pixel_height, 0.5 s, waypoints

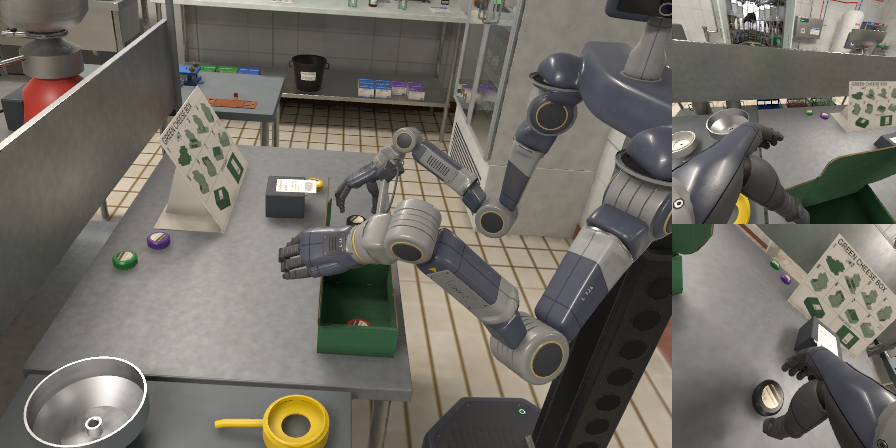R 108 780 1342, 0 100 0, -100 0 2, 73, tips 15 3 125, 21 91 125, 4 91 125, -12 91 122, -27 93 108. L 8 544 778, -3 75 66, 100 0 4, 96, tips 15 12 123, 21 -106 124, 4 -106 125, -12 -107 121, -28 -104 102. Base. Camera 840, 3 53 85, 100 -6 0

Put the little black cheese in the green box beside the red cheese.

R356220019500500500486t500507500i500490500m500489500r500490500l500486501 L321253296t500500500i499500500m501500500r500500500l500500500 B500500500
